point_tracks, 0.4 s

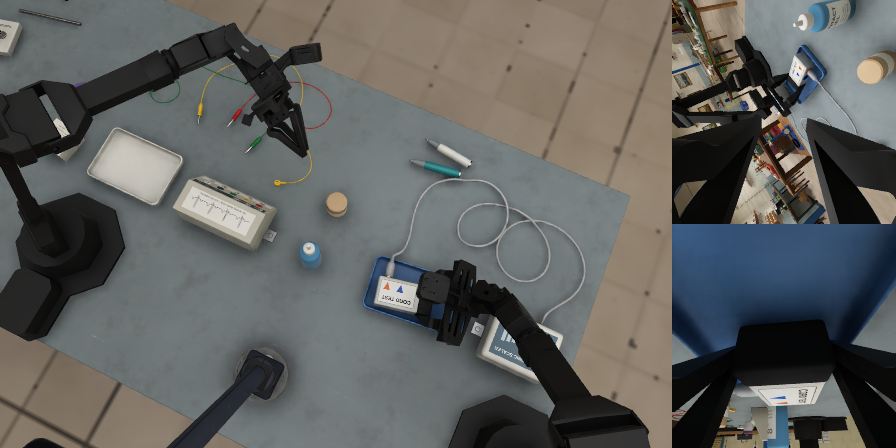R 170 149 1082, -53 8 84, -27 93 -26, 58. L -54 -129 930, 55 78 31, 3 -38 92, 34. Camera 1106, 0 -27 -96
0: (468.2, 302.4, 0.981)
1: (427.2, 281.0, 1.092)
2: (418.2, 319.6, 1.072)
10: (259.9, 84.0, 0.893)
11: (303.7, 141.6, 0.954)
12: (301.1, 149.8, 0.905)

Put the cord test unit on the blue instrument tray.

0: (468.3, 302.8, 0.983)
1: (428.0, 279.4, 1.096)
2: (417.8, 322.1, 1.073)
10: (259.9, 84.1, 0.893)
11: (303.7, 141.6, 0.954)
12: (301.1, 149.9, 0.905)
